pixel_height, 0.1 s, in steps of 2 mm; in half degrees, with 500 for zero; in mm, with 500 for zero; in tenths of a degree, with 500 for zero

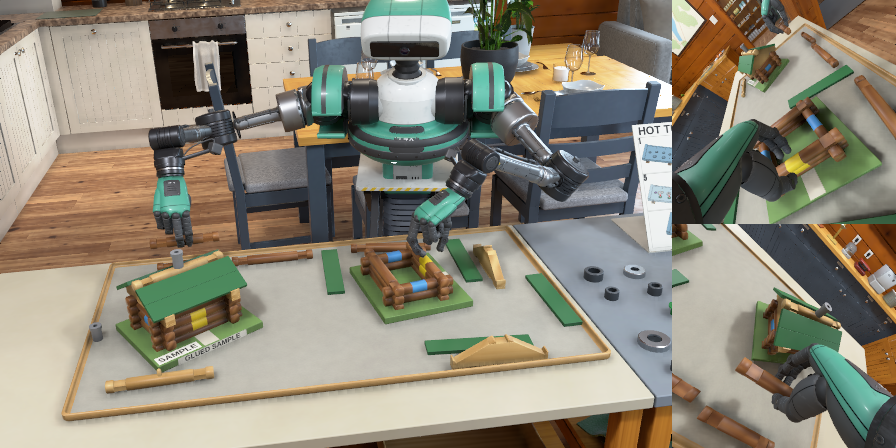R -361 689 1429, -3 99 11, 18 11 -98, 15, tips 15 31 124, 24 60 125, 6 61 125, -10 40 59, -21 40 54. L 173 710 1382, 1 100 -2, 96 -1 29, 28, tips 15 -25 124, 23 -68 125, 6 -68 125, -10 -41 58, -22 -41 53. Base. Camera 1627, -2 42 91, 100 4 0

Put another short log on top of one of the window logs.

R201225486500499500485t502518494i498491496m500492496r500501499l500501498 L447238467500493500503t500502500i500498500m500499500r500501504l500501503 B500500500
